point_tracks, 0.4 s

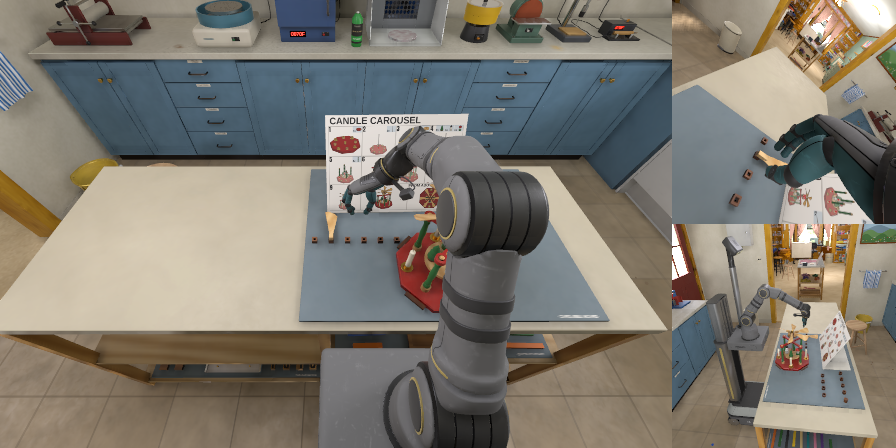R 60 -35 719, 0 67 75, -99 -11 10, 21, tips 13 23 105, 20 57 105, 6 57 105. Base. Head 0 52. Camera 721, 0 -62 -78
0: (361.6, 171.3, 0.630)
1: (366.6, 209.9, 0.717)
2: (350.4, 208.2, 0.722)
3: (0.013, 0.023, 0.105)
4: (0.020, 0.057, 0.105)
5: (0.006, 0.057, 0.105)
base: (0.000, 0.000, 0.000)
head: (0.002, 0.901)

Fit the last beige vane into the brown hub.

0: (331.9, 192.2, 0.724)
1: (339.4, 223.2, 0.814)
2: (325.1, 222.9, 0.814)
head: (0.000, 0.900)
